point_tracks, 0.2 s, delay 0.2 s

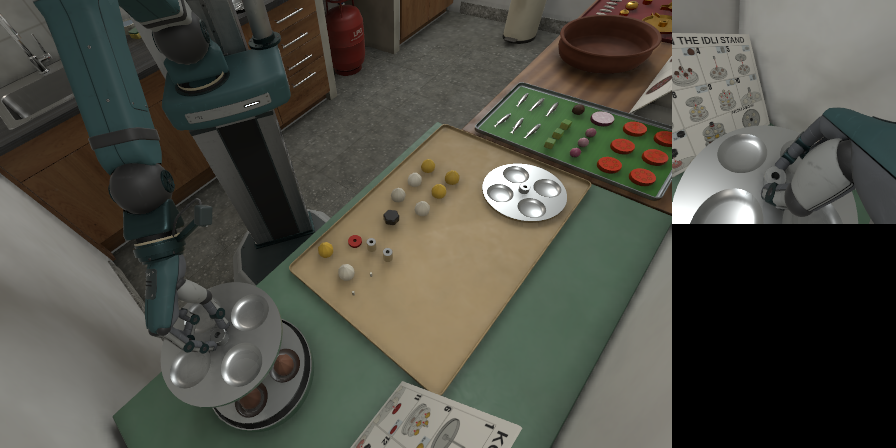R -183 166 518, 55 63 55, -37 77 -51, 9, tips 15 30 124, 15 63 125, 7 45 62. Camera 705, -14 -60 -79
0: (145.6, 291.6, 0.452)
1: (218.9, 324.1, 0.525)
2: (208.4, 342.0, 0.511)
3: (0.015, 0.030, 0.124)
4: (0.015, 0.063, 0.125)
5: (0.007, 0.045, 0.062)

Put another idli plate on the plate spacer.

0: (173.6, 312.7, 0.509)
1: (235.1, 341.9, 0.579)
2: (228.8, 353.4, 0.569)
3: (0.016, 0.039, 0.122)
4: (0.017, 0.053, 0.123)
